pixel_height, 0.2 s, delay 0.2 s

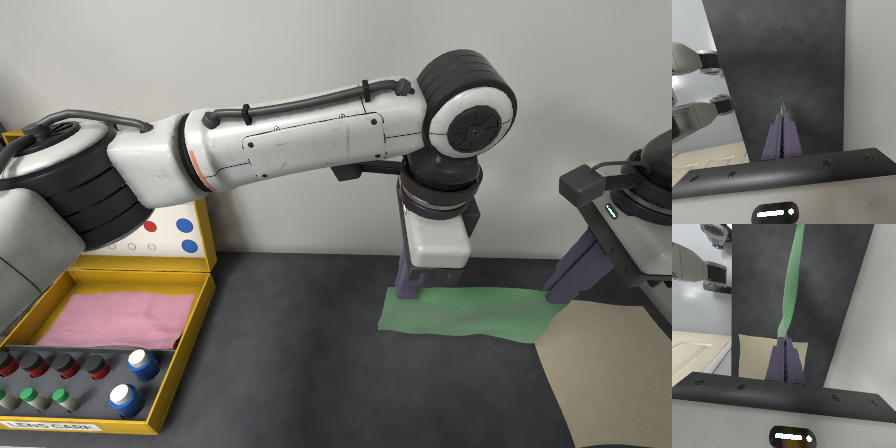R 291 349 264, 0 99 13, 3 -13 99, 2. L 93 350 271, 0 99 12, 3 -12 99, 2. Base. Head 3 41. Camera 550, 0 66 75, 100 0 0

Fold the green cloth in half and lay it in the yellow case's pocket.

R560286211501500500499 L406281211502500500499 B500500500 E500500
